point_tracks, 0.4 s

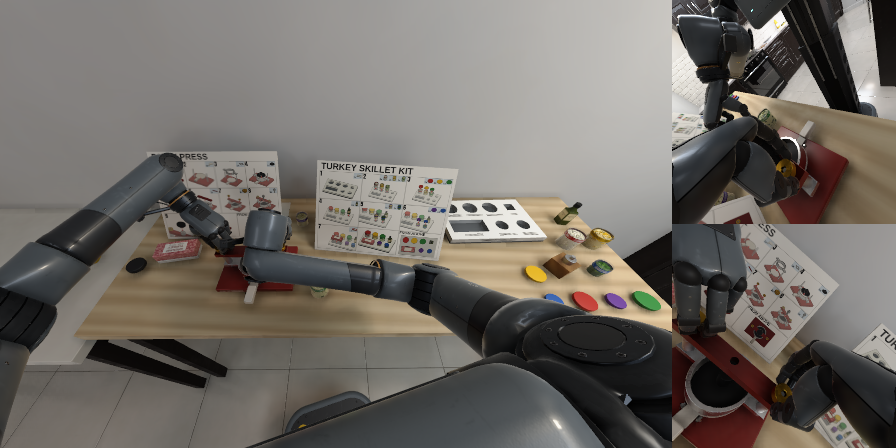R -163 62 639, -2 67 75, -10 -74 66, 25, tips 16 25 124, 25 67 125, 6 67 124, -14 43 56. L -332 64 637, 1 67 75, -91 -30 28, 24, tips 18 -26 123, 25 -66 124, 6 -67 124, -14 -43 56. Base. Camera 645, 0 -67 -74
0: (269.4, 215.5, 0.549)
1: (277.4, 251.1, 0.624)
2: (278.5, 238.4, 0.654)
3: (0.016, 0.025, 0.124)
4: (0.025, 0.067, 0.125)
5: (0.006, 0.067, 0.124)
6: (-0.014, 0.043, 0.056)
10: (198.6, 216.6, 0.548)
11: (212.3, 243.1, 0.644)
12: (224.3, 248.1, 0.631)
13: (0.018, -0.026, 0.123)
14: (0.025, -0.066, 0.124)
15: (0.006, -0.067, 0.124)
16: (-0.014, -0.043, 0.056)
base: (0.000, 0.000, 0.000)

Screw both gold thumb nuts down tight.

0: (268.8, 215.5, 0.550)
1: (280.8, 251.5, 0.624)
2: (274.9, 238.2, 0.655)
3: (0.017, 0.022, 0.124)
4: (0.025, 0.071, 0.125)
5: (0.006, 0.071, 0.124)
6: (-0.013, 0.042, 0.057)
10: (199.3, 216.6, 0.548)
11: (210.2, 245.3, 0.638)
12: (227.7, 245.6, 0.637)
13: (0.017, -0.023, 0.124)
14: (0.025, -0.069, 0.124)
15: (0.006, -0.070, 0.124)
16: (-0.013, -0.042, 0.057)
